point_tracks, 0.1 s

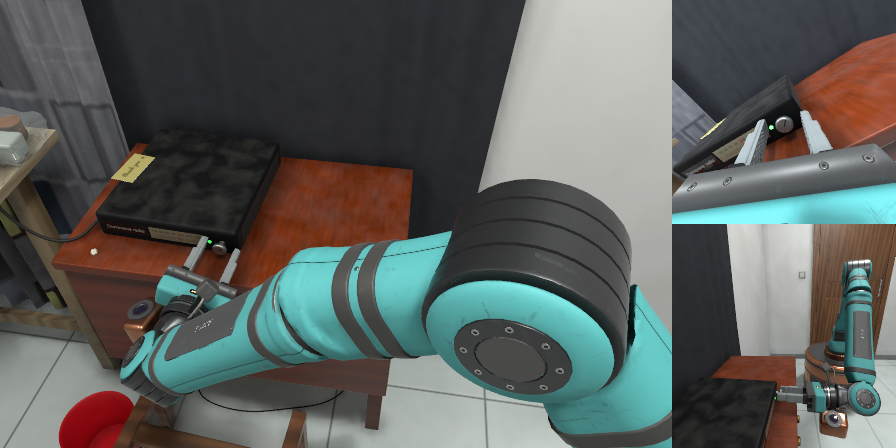R -197 45 892, 20 -68 70, 92 37 10, 46. Camera 1337, 0 -72 -69
0: (189.1, 307.1, 0.807)
1: (198.7, 242.9, 0.888)
2: (236.0, 257.5, 0.895)

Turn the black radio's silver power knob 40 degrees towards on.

0: (178.7, 325.3, 0.780)
1: (189.5, 257.3, 0.861)
2: (228.1, 272.2, 0.867)
